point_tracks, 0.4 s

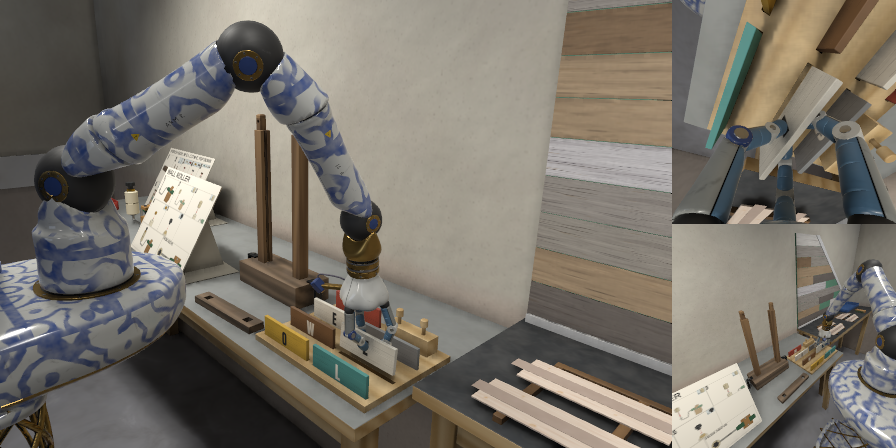R 58 229 935, 6 94 32, 74 -26 62, 19, tips 0 -4 145, 20 14 147, -20 14 147. Base. Camera 497, 2 -96 -27
0: (362.7, 285.9, 0.896)
1: (357.7, 346.6, 0.923)
2: (372.1, 338.2, 0.948)
3: (0.000, -0.004, 0.145)
4: (0.020, 0.014, 0.147)
5: (-0.020, 0.014, 0.147)
base: (0.000, 0.000, 0.000)

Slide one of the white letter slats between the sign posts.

0: (349.2, 236.3, 0.897)
1: (358.6, 295.5, 0.933)
2: (371.3, 285.8, 0.953)
3: (0.000, 0.010, 0.135)
4: (0.018, 0.000, 0.144)
5: (-0.019, 0.000, 0.144)
